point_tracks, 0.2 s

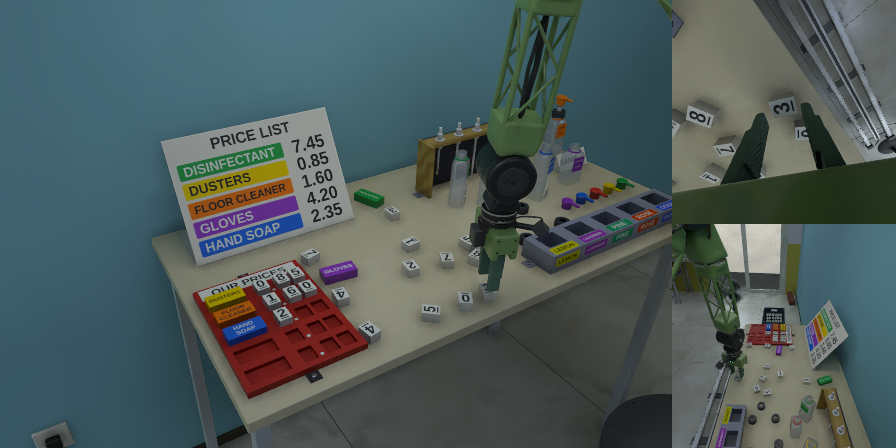R 300 112 1102, 2 85 53, 9 52 -85, 43. Base. Camera 1540, -2 -85 -52
0: (495.1, 228.3, 1.039)
1: (482.2, 270.3, 1.129)
2: (492.2, 289.7, 1.076)
base: (0.000, 0.000, 0.000)

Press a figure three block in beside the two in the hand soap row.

0: (495.3, 229.5, 1.041)
1: (482.6, 271.4, 1.131)
2: (492.7, 290.7, 1.078)
